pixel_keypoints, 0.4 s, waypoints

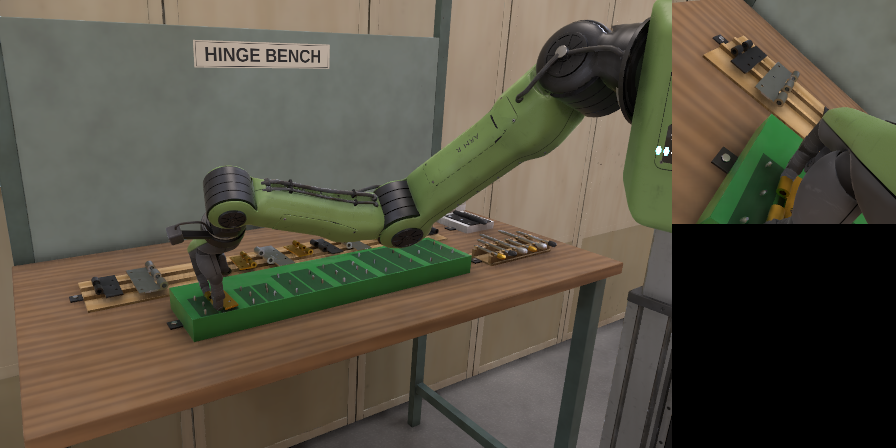R -206 119 881, 5 93 35, -53 -28 80, 22, tips 14 22 124, 14 72 125, 6 45 63, -10 44 56. Base. Camera 431, 2 -96 -29

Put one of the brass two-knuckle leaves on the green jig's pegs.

R366505500381614498371598503t500498500i500502500m500500501r500500500 B500500500
